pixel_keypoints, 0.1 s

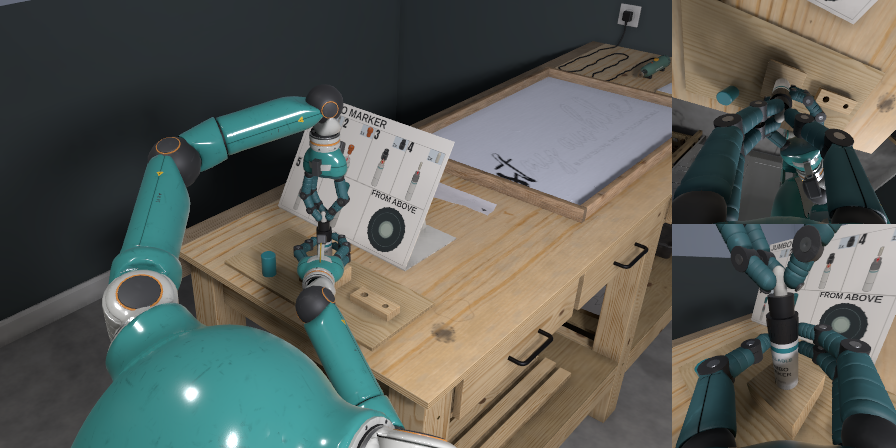R -25 38 1520, 5 -46 88, 100 2 -5, 25, tips 0 -21 145, 12 21 146, -12 21 146. L -21 -23 1490, 1 86 50, 89 22 -39, 1, tips 0 8 146, 12 -8 146, -12 -11 147. Camera 914, 0 -86 -51

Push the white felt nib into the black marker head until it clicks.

R483571500481526500495526501t500527488i500479492m500478492 L488400499492481500485479498t500495498i500503499m500505498
